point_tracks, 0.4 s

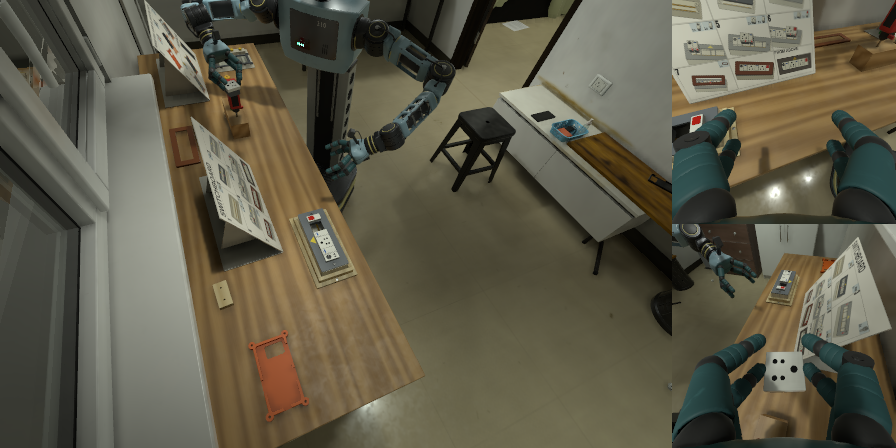R -352 -479 1078, 44 89 11, -80 45 -40, 36, tips 19 -26 131, 19 26 131, -19 29 131, -19 -28 131. L -15 -215 1110, -89 30 36, -4 -82 57, 99, tips 19 58 131, 19 -58 131, -19 -58 131, -19 58 131. Base. Camera 933, 9 -57 -81
0: (212.6, 46.2, 1.065)
1: (237.7, 77.9, 1.089)
2: (222.2, 82.5, 1.067)
3: (0.019, -0.026, 0.131)
4: (0.019, 0.026, 0.131)
5: (-0.019, 0.029, 0.131)
6: (-0.019, -0.028, 0.131)
10: (362.5, 147.6, 1.067)
11: (330.1, 148.8, 1.144)
12: (331.3, 173.4, 1.076)
13: (0.019, 0.058, 0.131)
14: (0.019, -0.058, 0.131)
15: (-0.019, -0.058, 0.131)
16: (-0.019, 0.058, 0.131)
base: (0.000, 0.000, 0.000)

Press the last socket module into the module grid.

0: (213.1, 45.7, 1.063)
1: (238.7, 77.2, 1.089)
2: (223.1, 82.0, 1.066)
3: (0.019, -0.027, 0.131)
4: (0.019, 0.027, 0.132)
5: (-0.019, 0.013, 0.127)
6: (-0.019, -0.014, 0.128)
10: (362.5, 147.6, 1.067)
11: (330.0, 148.9, 1.144)
12: (331.3, 173.4, 1.076)
15: (-0.019, -0.059, 0.131)
16: (-0.019, 0.059, 0.131)
